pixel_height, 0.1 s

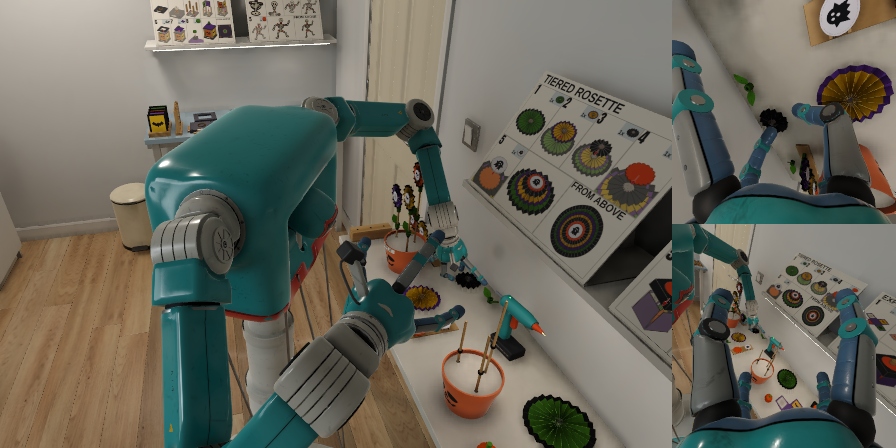R 99 376 482, 51 7 86, 79 37 -49, 126, tips 0 -73 123, 72 0 123, 0 72 123, -72 0 123. L 355 828 1085, 32 94 9, -71 30 -63, 28, tips 0 21 123, 96 0 108, 0 -21 123, -92 0 112. Base. Camera 953, 1 52 85, 100 -1 0

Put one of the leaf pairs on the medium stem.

L461271116506517502501t500500499i500500500m500500500r496500497 B500500500
